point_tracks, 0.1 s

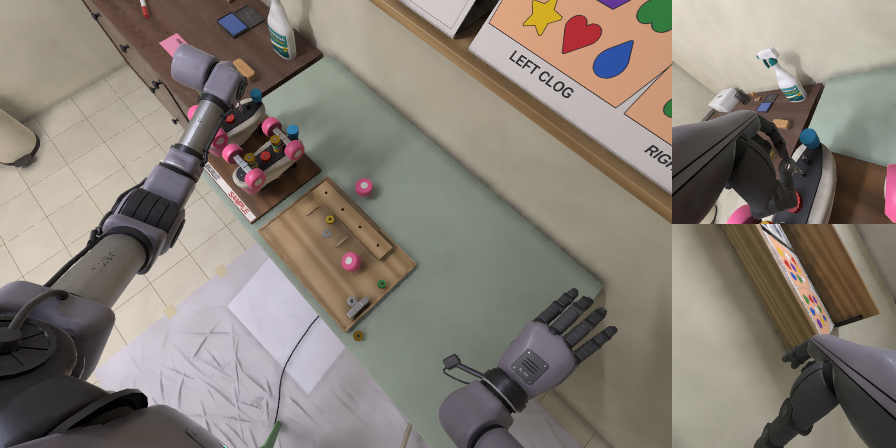R 369 165 547, 82 -18 54, 18 -82 -54, 96, tips 15 -12 123, 26 105 124, 5 106 125, -16 106 122, -40 102 103. L -264 -329 866, 1 37 93, 5 93 -37, 9, tips 15 -29 109, 22 -60 110, 5 -45 64, -12 -43 57, -28 -39 52. Base. Head 33 69. Camera 869, 0 -36 -93
0: (520.3, 351.2, 0.482)
1: (539.4, 344.5, 0.578)
2: (577.7, 298.3, 0.516)
3: (0.015, -0.012, 0.123)
4: (0.026, 0.105, 0.124)
5: (0.005, 0.106, 0.125)
6: (-0.016, 0.106, 0.122)
7: (-0.040, 0.102, 0.103)
10: (219.0, 59.5, 0.754)
11: (234.0, 101.8, 0.860)
12: (234.7, 93.1, 0.871)
13: (0.015, -0.029, 0.109)
14: (0.022, -0.060, 0.110)
15: (0.005, -0.045, 0.064)
16: (-0.012, -0.043, 0.057)
17: (-0.028, -0.039, 0.052)
base: (0.000, 0.000, 0.000)
head: (0.575, 1.201)

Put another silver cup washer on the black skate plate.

0: (520.3, 351.4, 0.482)
1: (539.4, 344.6, 0.578)
2: (577.7, 298.5, 0.516)
10: (219.4, 59.4, 0.758)
11: (234.1, 100.1, 0.866)
12: (234.5, 94.1, 0.873)
13: (0.016, -0.033, 0.107)
14: (0.022, -0.055, 0.108)
17: (-0.027, -0.039, 0.052)
head: (0.572, 1.200)
